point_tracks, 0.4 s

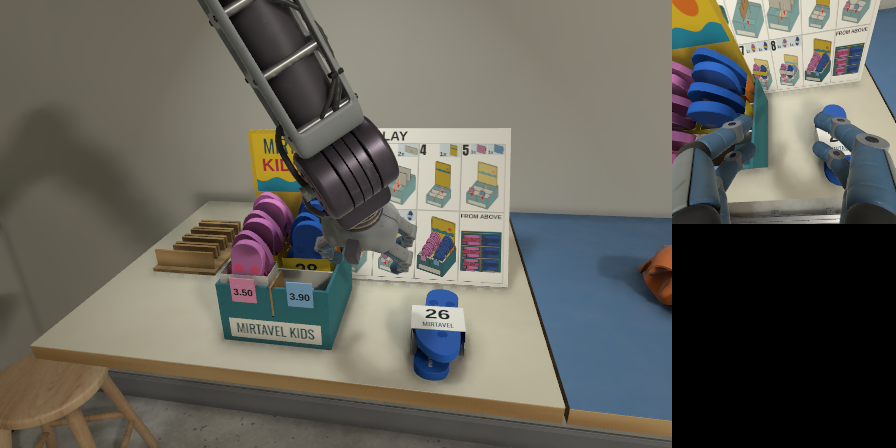R 46 36 674, 15 36 92, 97 14 -21, 67, tips 19 -42 146, 18 42 147, -18 42 146, -18 -42 147. Base. Camera 475, -4 -91 -41
0: (358.9, 217.3, 0.564)
1: (337.9, 243.8, 0.684)
2: (397.6, 253.1, 0.665)
3: (0.019, -0.042, 0.146)
4: (0.018, 0.042, 0.147)
5: (-0.018, 0.042, 0.146)
6: (-0.018, -0.042, 0.147)
base: (0.000, 0.000, 0.000)

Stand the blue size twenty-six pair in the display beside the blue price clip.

0: (391.3, 193.8, 0.595)
1: (364.5, 241.5, 0.702)
2: (423.6, 249.8, 0.680)
